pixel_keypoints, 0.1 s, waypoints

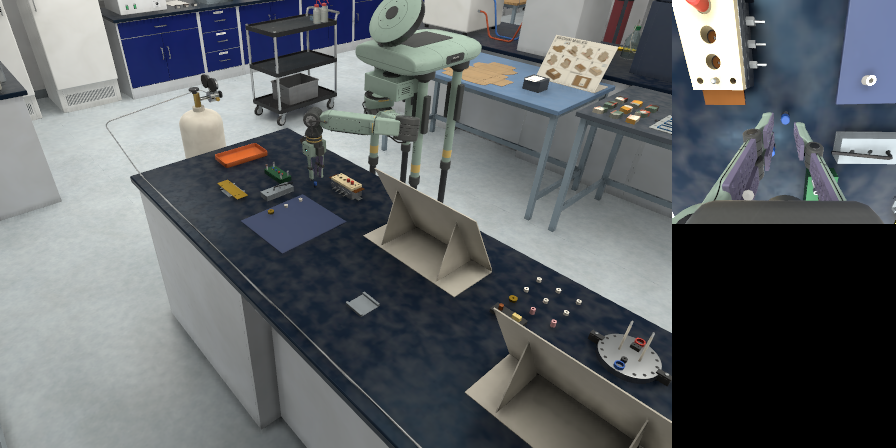R -87 -211 2025, 0 83 57, -77 36 -53, 26. Base. Camera 1027, 0 -83 -56

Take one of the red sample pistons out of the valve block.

R481378493486416493477421493 B500500500
